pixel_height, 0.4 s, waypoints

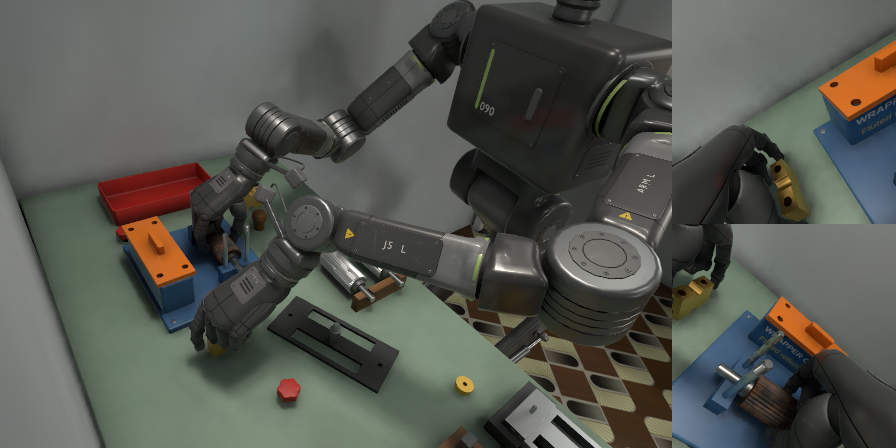R -138 498 571, -3 100 3, -79 0 -62, 19, tips 15 22 124, 14 70 125, 7 44 70, -10 41 61, -21 39 55. L -86 511 394, -10 99 13, 79 0 62, 48, tips 15 -4 124, 15 -90 125, 7 -44 70, -10 -40 62, -21 -39 56. Base. Camera 544, 9 60 80, 99 -14 0

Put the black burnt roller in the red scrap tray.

R218236058500500500485t502528491i505471490m500500495r500501496l500500497 L227328035500500500499t500499500i500500500m499500504r500500503l500500502 B500500500
